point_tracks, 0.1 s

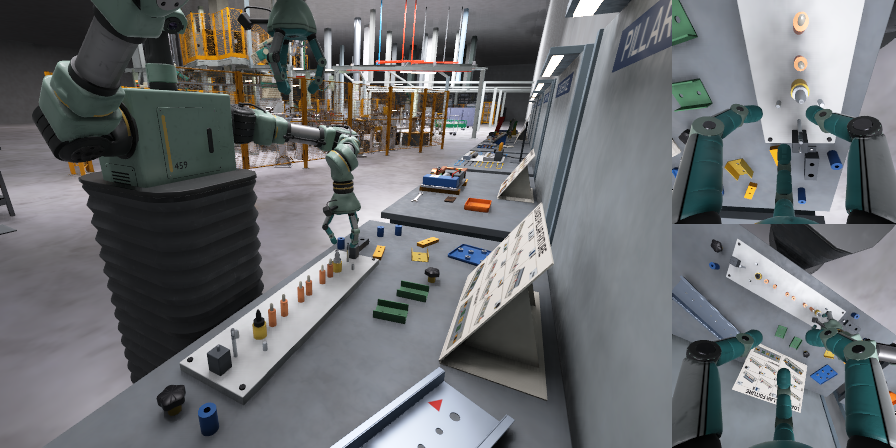R -87 -283 665, -1 94 33, 48 -28 83, 57, tips 0 -36 146, 32 18 146, -32 18 146. L 32 47 985, 7 95 32, -100 5 6, 57, tips 0 37 146, 31 -18 146, -32 -18 147. Base. Camera 492, 1 -94 -33
0: (290.6, 17.9, 0.626)
1: (281.3, 83.9, 0.633)
2: (303.2, 86.4, 0.697)
3: (0.000, -0.036, 0.146)
4: (0.032, 0.018, 0.146)
5: (-0.032, 0.018, 0.146)
10: (343.2, 200.2, 0.947)
11: (333.0, 238.9, 0.988)
12: (358.1, 237.8, 0.983)
13: (0.000, 0.037, 0.146)
14: (0.031, -0.018, 0.146)
15: (-0.032, -0.018, 0.147)
base: (0.000, 0.000, 0.000)

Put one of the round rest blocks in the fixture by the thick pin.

0: (290.5, 17.8, 0.625)
1: (281.2, 83.9, 0.633)
2: (303.2, 86.4, 0.696)
10: (357.2, 194.3, 1.014)
11: (347.6, 231.5, 1.049)
12: (370.8, 228.5, 1.058)
13: (0.000, 0.037, 0.147)
14: (0.032, -0.018, 0.146)
